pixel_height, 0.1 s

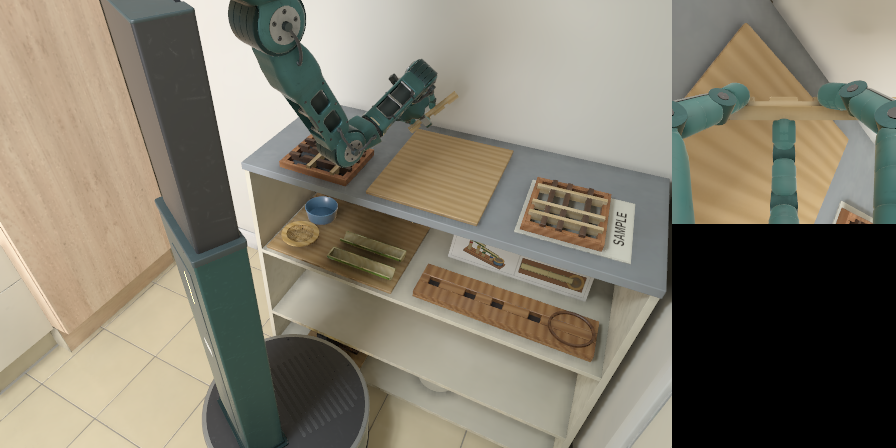R 243 656 1257, 49 69 53, 87 -37 -32, 38, tips 0 -39 153, 33 19 153, -4 2 149. Base. Camera 756, -1 64 77, 100 2 0

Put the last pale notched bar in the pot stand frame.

R417115101490475478486t500503499i495498499m509495494 B500500500
